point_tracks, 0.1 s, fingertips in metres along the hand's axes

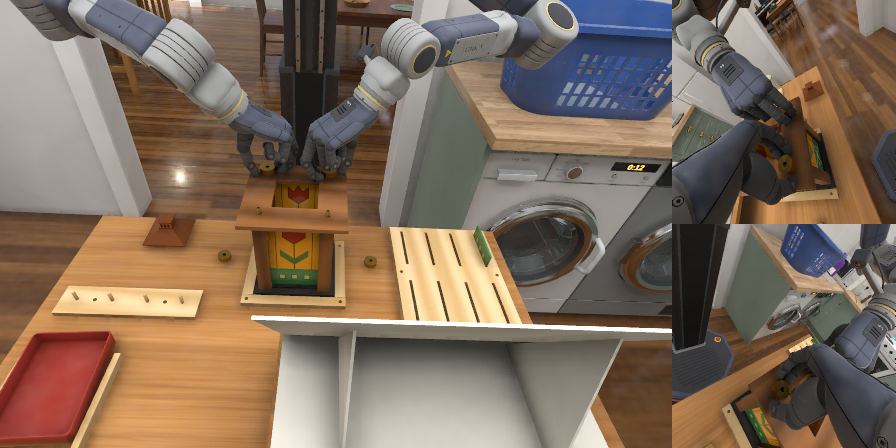R -122 -101 688, -6 75 66, 88 -27 39, 30, tips 16 24 124, 24 68 125, 6 69 125, -10 41 60, -22 41 54. L -11 -97 693, -5 74 67, 95 -18 27, 30, tips 15 -25 124, 24 -69 125, 6 -69 125, -10 -41 59, -22 -41 53. Base. Camera 577, 6 -74 -67
0: (262.6, 102.3, 0.609)
1: (253.3, 169.5, 0.678)
2: (279.9, 163.4, 0.698)
3 thumb: (0.016, 0.024, 0.124)
4 index: (0.024, 0.068, 0.125)
5 middle: (0.006, 0.069, 0.125)
6 ring: (-0.010, 0.041, 0.060)
7 little: (-0.022, 0.041, 0.054)
10: (331.7, 106.2, 0.613)
11: (341.8, 167.4, 0.700)
12: (315.7, 171.3, 0.686)
13 thumb: (0.015, -0.025, 0.124)
14 index: (0.024, -0.069, 0.125)
15 middle: (0.006, -0.069, 0.125)
16 ring: (-0.010, -0.041, 0.059)
17 little: (-0.022, -0.041, 0.053)
base: (0.000, 0.000, 0.000)

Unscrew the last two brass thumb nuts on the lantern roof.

0: (261.9, 101.8, 0.608)
1: (252.0, 165.8, 0.685)
2: (281.0, 165.6, 0.691)
3 thumb: (0.016, 0.023, 0.124)
4 index: (0.023, 0.069, 0.125)
6 ring: (-0.010, 0.040, 0.064)
7 little: (-0.021, 0.039, 0.057)
10: (331.0, 106.1, 0.612)
11: (342.1, 170.5, 0.691)
12: (314.2, 168.2, 0.692)
13 thumb: (0.015, -0.024, 0.124)
14 index: (0.024, -0.070, 0.125)
16 ring: (-0.010, -0.039, 0.063)
17 little: (-0.021, -0.038, 0.056)
